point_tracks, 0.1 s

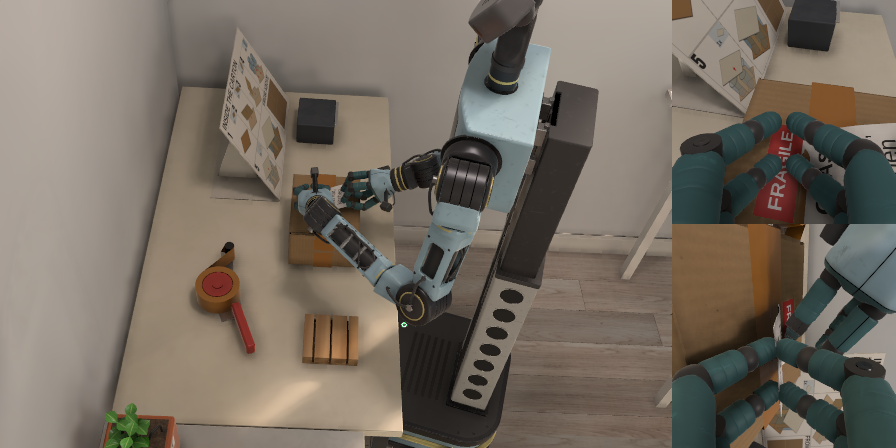R 21 -73 1945, -91 25 33, -41 -60 -69, 0, tips 19 -11 127, 19 2 125, -19 2 126, -19 -9 128. L -65 -76 1955, -16 -27 95, 99 -8 14, 2, tips 18 9 131, 19 -9 131, -19 -9 131, -19 10 131. Base. Camera 1609, 6 -64 -77
0: (387.9, 181.3, 1.905)
1: (344.9, 196.5, 1.952)
2: (341.7, 191.5, 1.938)
3: (0.019, -0.011, 0.127)
4: (0.019, 0.002, 0.125)
5: (-0.019, 0.002, 0.126)
6: (-0.019, -0.009, 0.128)
10: (315.8, 204.5, 1.841)
11: (313.8, 192.6, 1.957)
12: (305.0, 193.3, 1.953)
13: (0.018, 0.009, 0.131)
14: (0.019, -0.009, 0.131)
15: (-0.019, -0.009, 0.131)
16: (-0.019, 0.010, 0.131)
base: (0.000, 0.000, 0.000)

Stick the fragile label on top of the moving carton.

0: (388.4, 181.0, 1.904)
1: (345.5, 196.3, 1.951)
2: (342.2, 191.2, 1.937)
3: (0.019, -0.013, 0.129)
4: (0.019, 0.006, 0.128)
5: (-0.019, 0.005, 0.128)
6: (-0.019, -0.009, 0.129)
10: (315.9, 205.9, 1.845)
11: (314.2, 194.4, 1.961)
12: (305.3, 195.0, 1.958)
15: (-0.019, -0.011, 0.132)
